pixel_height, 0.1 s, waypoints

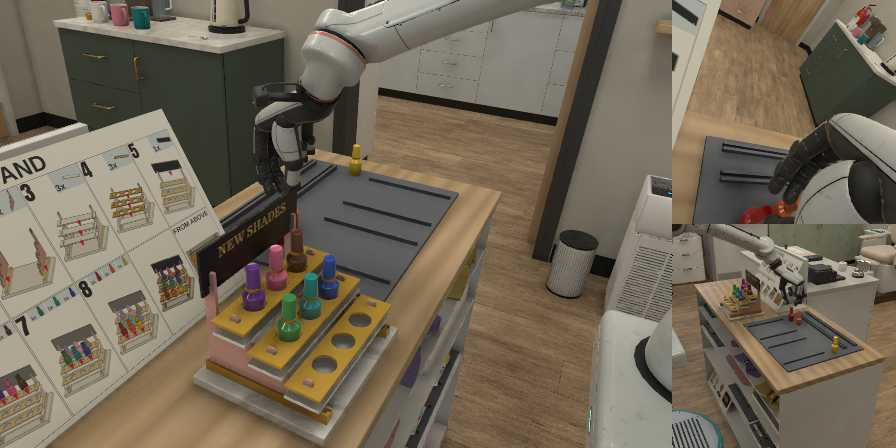R -79 394 827, 1 100 0, -55 1 83, 21, tips 21 45 176, 34 88 178, 9 87 177, -14 57 93, -30 56 84. Base. Camera 509, 2 49 87, 100 -4 0

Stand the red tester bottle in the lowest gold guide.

R281188114501501501500t500501500i500499500r500500500l500501500 B501501500
